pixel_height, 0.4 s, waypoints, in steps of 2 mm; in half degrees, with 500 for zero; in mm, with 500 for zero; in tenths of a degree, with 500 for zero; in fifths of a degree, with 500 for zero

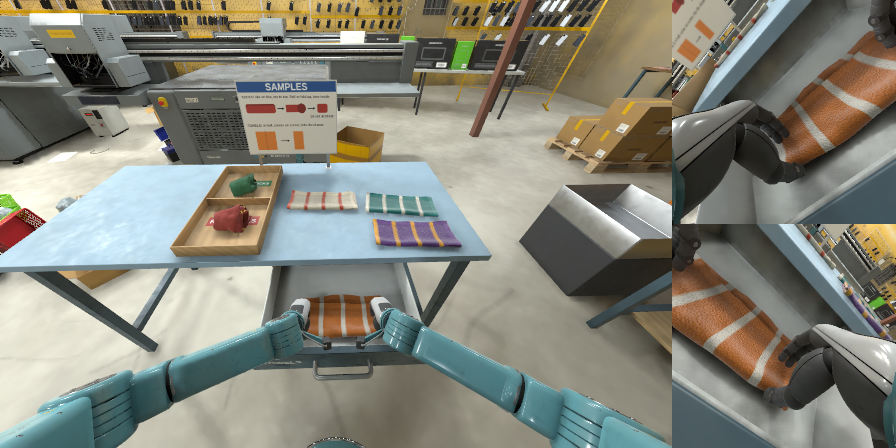R 120 665 296, 0 100 0, -3 0 100, 47, tips 15 16 124, 21 77 125, 4 78 125. L -92 664 291, 0 100 0, 3 0 -100, 47, tips 15 -15 124, 21 -78 125, 4 -78 125. Base. Head 0 42. Camera 1383, 0 67 74, 100 0 0

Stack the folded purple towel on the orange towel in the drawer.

R376323364500500500499t500501501i500500500m500499501 L303325364500500500499t500499500i501500500m500501500 B500500500 E501499
